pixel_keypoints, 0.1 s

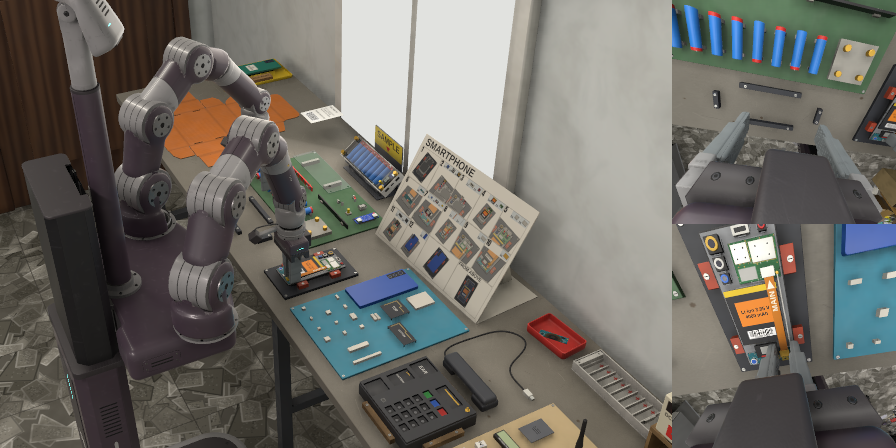R -106 122 2124, 0 82 58, 48 51 -72, 18. L -204 -126 2298, -1 82 57, 46 51 -72, 94. Base. Camera 1354, 0 -82 -58

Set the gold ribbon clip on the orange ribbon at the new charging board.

R454514500451566501460581498 L420368500431443500414413500 B500500500
